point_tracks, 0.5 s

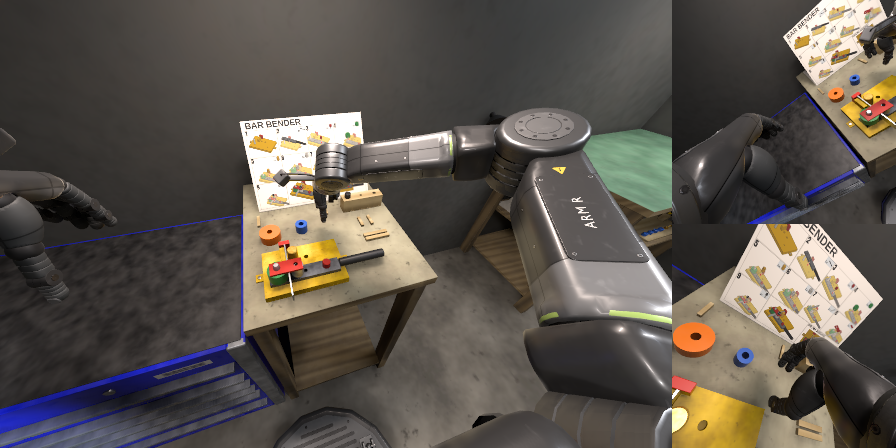R -40 -38 638, -1 72 69, -16 -68 71, 46, tips 15 16 125, 24 77 126, 7 77 126, -9 40 65, -21 39 59. L -314 33 278, -1 73 68, 29 66 -70, 96, tips 15 13 123, 21 -106 124, 4 -106 125, -12 -107 121, -28 -103 103. Base. Head -17 40. Camera 519, 2 -73 -68
0: (319.5, 172.8, 0.555)
1: (322.4, 217.4, 0.614)
2: (319.7, 202.6, 0.661)
3: (0.015, 0.016, 0.125)
4: (0.024, 0.077, 0.126)
5: (0.007, 0.077, 0.126)
6: (-0.009, 0.040, 0.065)
7: (-0.021, 0.039, 0.059)
10: (-22.1, 160.5, 0.196)
11: (55.7, 289.6, 0.238)
12: (102.3, 219.3, 0.319)
13: (0.015, 0.013, 0.123)
14: (0.021, -0.106, 0.124)
15: (0.004, -0.106, 0.125)
16: (-0.012, -0.107, 0.121)
17: (-0.028, -0.103, 0.103)
base: (0.000, 0.000, 0.000)
head: (-0.300, 0.700)

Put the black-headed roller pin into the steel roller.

0: (341.6, 151.3, 0.627)
1: (341.4, 193.4, 0.685)
2: (339.5, 181.5, 0.733)
6: (-0.010, 0.040, 0.065)
7: (-0.021, 0.040, 0.059)
10: (-21.4, 160.4, 0.196)
11: (56.1, 289.5, 0.238)
12: (102.7, 219.2, 0.319)
16: (-0.012, -0.106, 0.122)
17: (-0.028, -0.104, 0.102)
